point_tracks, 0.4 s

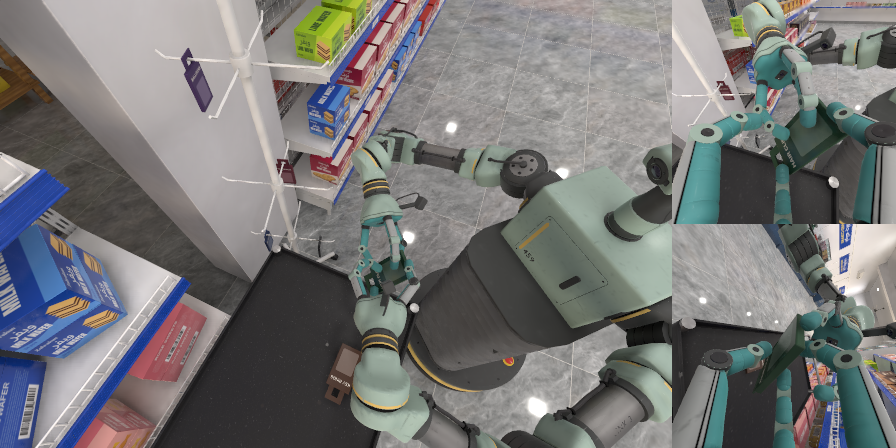R 114 85 644, 14 97 -21, -77 -3 -64, 33, tips 0 -24 147, 22 13 147, -21 12 147. L 90 101 623, 11 -60 79, 89 -29 -35, 88, tips 0 61 146, 31 -18 146, -50 -32 147. Camera 1678, -1 -50 -87
0: (378.6, 208.9, 0.669)
1: (396.3, 261.9, 0.661)
2: (380.0, 263.4, 0.627)
3: (0.000, -0.024, 0.147)
4: (0.022, 0.013, 0.147)
5: (-0.021, 0.012, 0.147)
10: (378.7, 321.8, 0.528)
11: (404.0, 265.5, 0.604)
12: (354.6, 277.8, 0.642)
13: (0.000, 0.061, 0.146)
14: (0.031, -0.018, 0.146)
15: (-0.050, -0.032, 0.147)

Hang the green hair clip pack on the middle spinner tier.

0: (378.8, 209.7, 0.669)
1: (394.1, 263.0, 0.655)
2: (382.8, 264.1, 0.631)
3: (0.000, -0.016, 0.147)
4: (0.014, 0.008, 0.147)
5: (-0.013, 0.007, 0.147)
10: (378.8, 321.5, 0.528)
11: (400.5, 266.2, 0.607)
12: (358.0, 276.8, 0.639)
13: (0.000, 0.050, 0.147)
14: (0.031, -0.018, 0.145)
15: (-0.037, -0.017, 0.146)
